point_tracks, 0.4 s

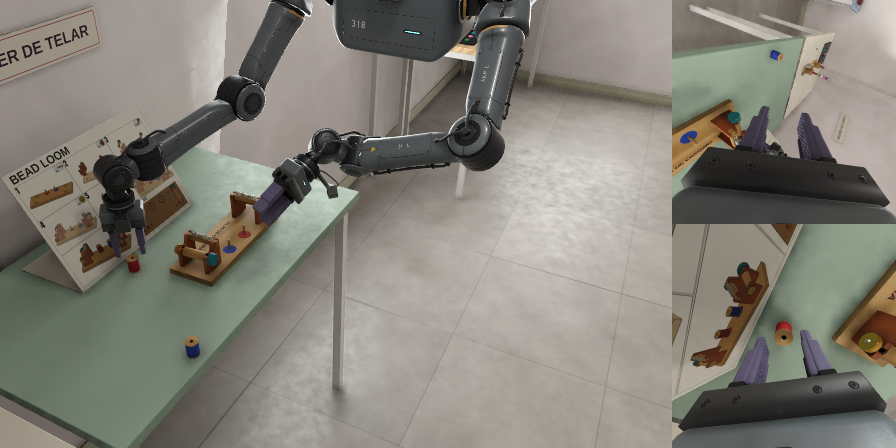R -494 60 1468, -1 82 57, 97 -14 22, 46. L -158 -25 1340, -64 73 -25, -20 -47 -86, 41. Base. Camera 952, 1 -82 -57
0: (120.0, 206.1, 1.399)
1: (115.1, 249.9, 1.461)
2: (143.6, 245.9, 1.475)
10: (298.7, 173.0, 1.370)
11: (258.9, 204.9, 1.314)
12: (267.3, 218.4, 1.367)
base: (0.000, 0.000, 0.000)

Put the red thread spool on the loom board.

0: (122.9, 219.5, 1.421)
1: (117.5, 262.3, 1.481)
2: (145.6, 258.0, 1.497)
10: (298.6, 173.0, 1.370)
11: (258.7, 205.0, 1.314)
12: (267.2, 218.4, 1.367)
